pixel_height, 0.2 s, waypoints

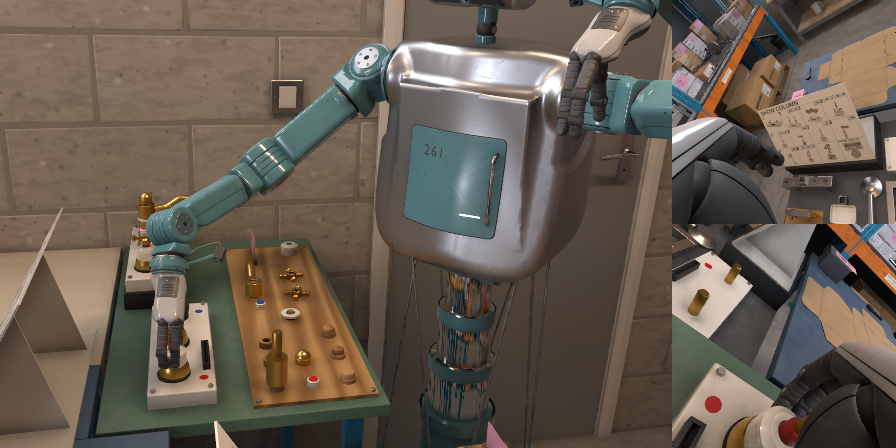R -260 632 1074, 0 100 0, 4 0 -100, 36, tips 16 21 124, 21 72 125, 4 72 125. L 316 165 875, 0 100 0, 61 0 79, 96, tips 15 12 123, 21 -106 124, 4 -106 125. Base. Camera 696, 1 34 94, 100 -3 0

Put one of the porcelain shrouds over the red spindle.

R174348074500502500505t500497500i500502500m500503500 L584118530500500500500 B500500500
